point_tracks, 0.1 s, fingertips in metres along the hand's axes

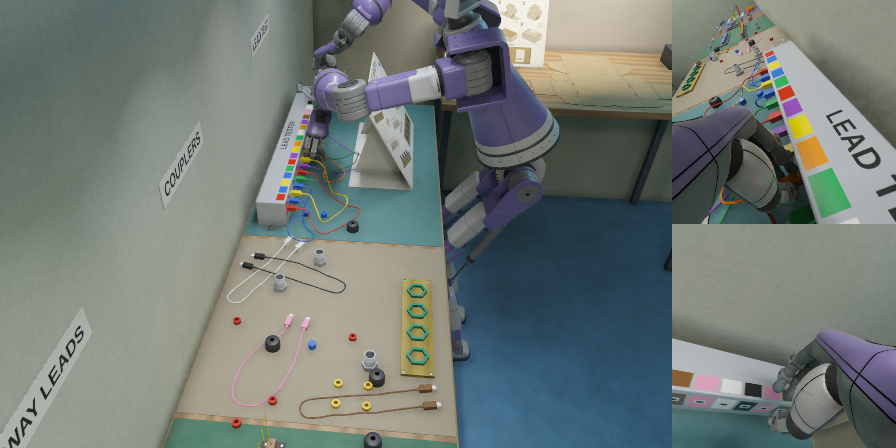R -37 -500 1964, 0 79 61, -87 -31 40, 20, tips 15 29 125, 24 65 125, 6 64 125, -10 40 66. L -82 -226 1810, -19 77 61, 2 -62 78, 8, tips 14 -33 124, 24 -56 126, 6 -57 125, -10 -43 56. Base. Camera 966, -1 -80 -60
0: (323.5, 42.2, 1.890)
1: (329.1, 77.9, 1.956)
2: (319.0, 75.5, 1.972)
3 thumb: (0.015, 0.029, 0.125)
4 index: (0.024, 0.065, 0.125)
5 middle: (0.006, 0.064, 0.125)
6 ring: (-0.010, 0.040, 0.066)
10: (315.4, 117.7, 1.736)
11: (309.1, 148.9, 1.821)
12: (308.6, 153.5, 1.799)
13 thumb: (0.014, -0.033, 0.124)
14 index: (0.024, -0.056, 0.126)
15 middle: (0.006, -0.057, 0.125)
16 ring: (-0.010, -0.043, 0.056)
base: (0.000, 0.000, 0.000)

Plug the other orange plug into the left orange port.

0: (323.2, 42.3, 1.891)
1: (328.9, 78.0, 1.957)
2: (318.8, 75.6, 1.973)
3 thumb: (0.015, 0.030, 0.125)
10: (314.2, 117.9, 1.737)
11: (307.7, 149.7, 1.818)
12: (307.4, 153.0, 1.802)
13 thumb: (0.021, -0.056, 0.116)
14 index: (0.022, -0.044, 0.121)
15 middle: (0.005, -0.048, 0.120)
